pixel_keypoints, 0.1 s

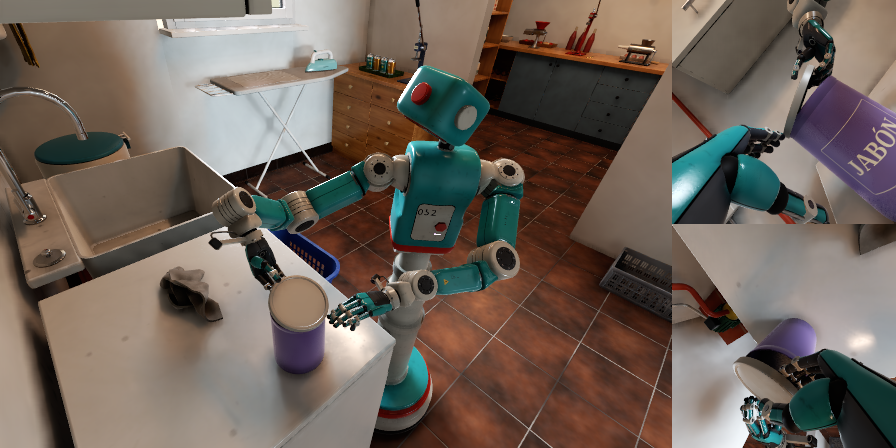R -105 107 598, 70 52 -49, -11 76 64, 20, tips 10 16 82, 14 44 83, 2 46 83, -8 46 80, -18 49 72. L 13 181 616, -70 72 6, 53 45 72, 63, tips 10 8 81, 14 -70 82, 3 -70 83, -8 -70 80, -19 -69 68. Camera 620, 5 -81 -59

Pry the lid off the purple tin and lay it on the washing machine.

R403533501440581507440596496t500505500i500493500m500495500r500495500l500496500 L552576500517653500494636500t500500500i500500500m500500500
